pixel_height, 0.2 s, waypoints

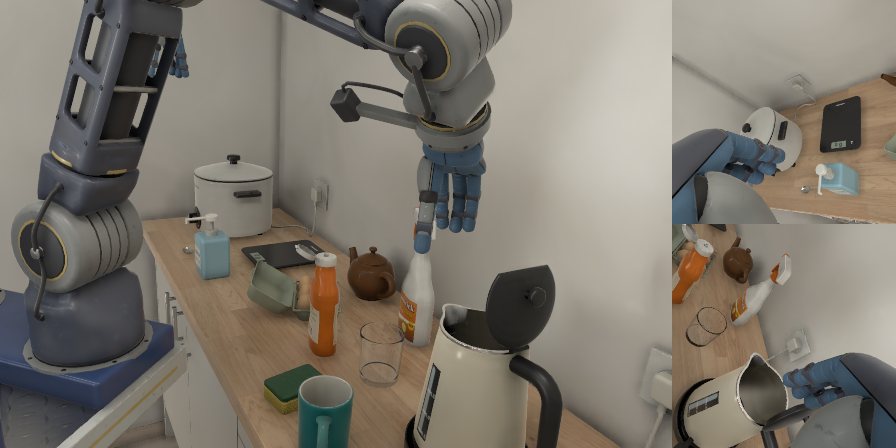R 112 165 509, -3 100 -3, 43 4 90, 81, tips 13 -10 103, 18 89 104, 3 90 105, -11 90 102. L -299 39 965, 0 100 0, -29 0 -96, 81, tips 13 10 103, 18 -89 104, 3 -89 105, -11 -90 102. Camera 552, 2 30 95, 100 -5 0

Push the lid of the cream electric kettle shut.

R464254367497514502500 L166071513
